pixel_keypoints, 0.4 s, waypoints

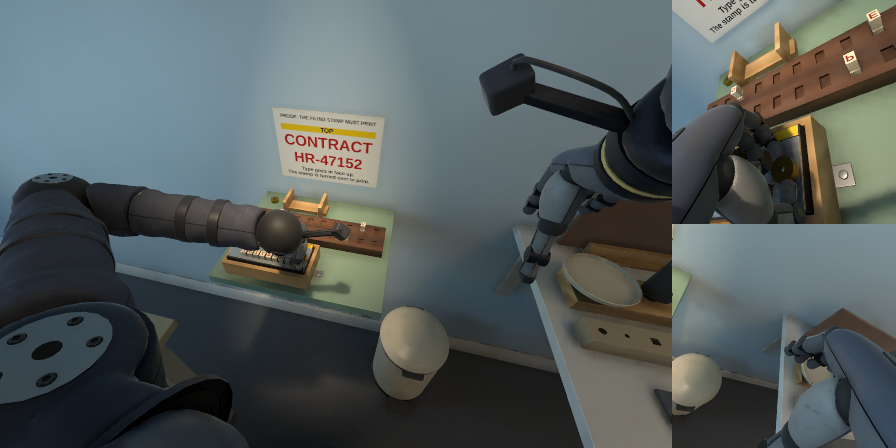R 227 14 311, 0 73 69, 52 -59 62, 96, tips 15 -12 123, 21 106 124, 4 106 125, -13 107 122, -28 104 102. L -84 83 643, 0 73 69, 8 68 -73, 12, tips 17 -27 106, 17 -64 108, 7 -43 74, -10 -41 66, -21 -39 59. Camera 1352, 0 -73 -69

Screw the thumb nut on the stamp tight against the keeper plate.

R766369500 L459495500464555507464546493t503475488i505525484m500500497r499500497l500500497
